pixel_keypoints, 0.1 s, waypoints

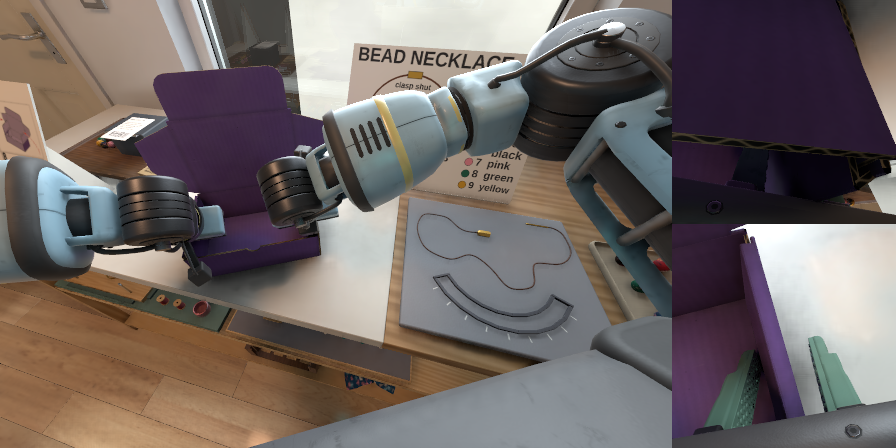R -50 -15 517, 4 12 99, 98 -20 -2, 40. L -271 19 484, -29 16 94, -94 15 -31, 20. Base. Head -13 49. Camera 1228, 0 -66 -76

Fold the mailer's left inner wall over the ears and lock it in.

R466475517462493514489485513 L355513554353527532385519546 B500500500 E499498
